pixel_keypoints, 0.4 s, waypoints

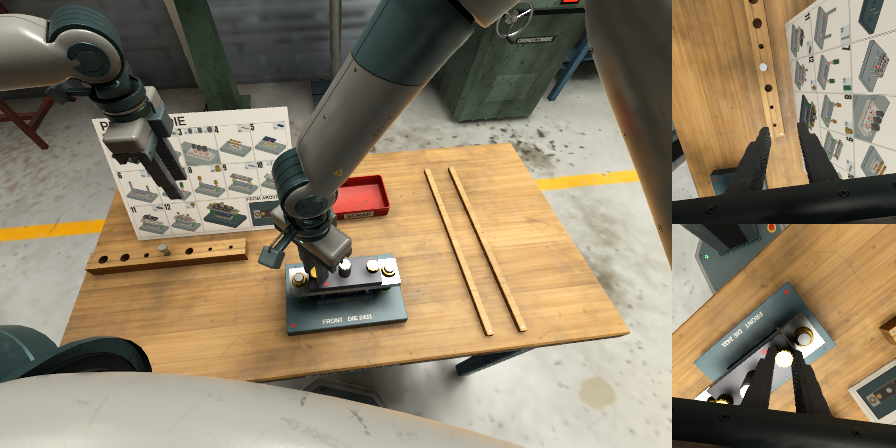R -38 93 596, 0 55 83, -76 -54 37, 22. L -310 -78 596, 0 56 83, -11 -82 55, 38. Base. Head 12 56. Camera 689, 0 -56 -83

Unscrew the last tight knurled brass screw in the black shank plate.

R476522500485568515475571485 L311365500 B500500500
